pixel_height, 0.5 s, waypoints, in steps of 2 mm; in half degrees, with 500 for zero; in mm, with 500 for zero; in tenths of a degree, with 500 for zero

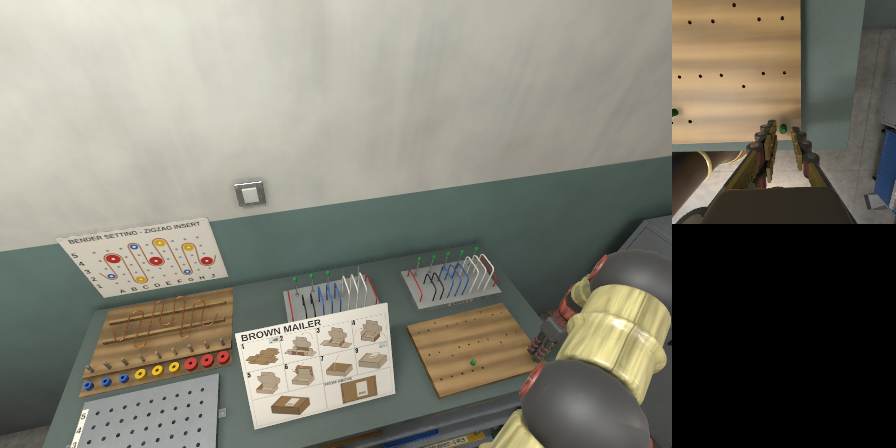R 634 965 475, 0 100 0, 97 0 25, 23. Base. Camera 1898, 0 67 74, 100 0 0

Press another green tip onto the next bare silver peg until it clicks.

R536355453500500500500 B500500500
